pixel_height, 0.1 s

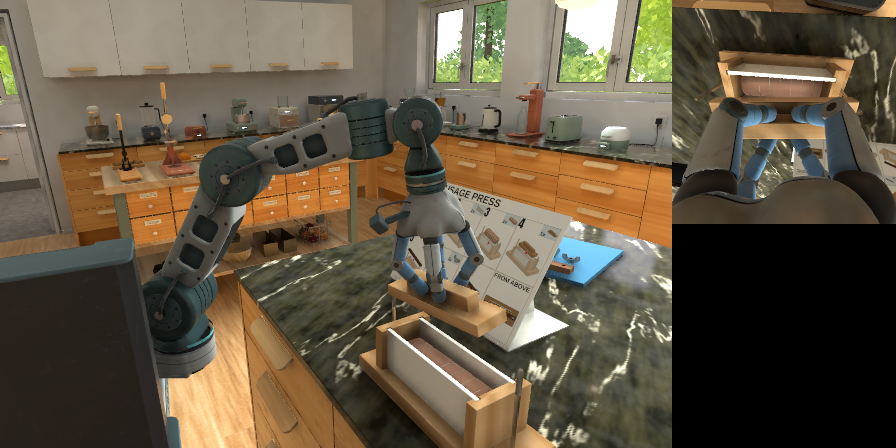R 155 326 653, 15 99 -2, 24 -2 97, 35, tips 0 -27 156, 27 0 156, 0 27 156, -27 0 157. Base. Camera 553, -1 32 95, 100 3 0

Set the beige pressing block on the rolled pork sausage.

R443294211500502507485t499519491i471496483m497471483r532496481 B500500500
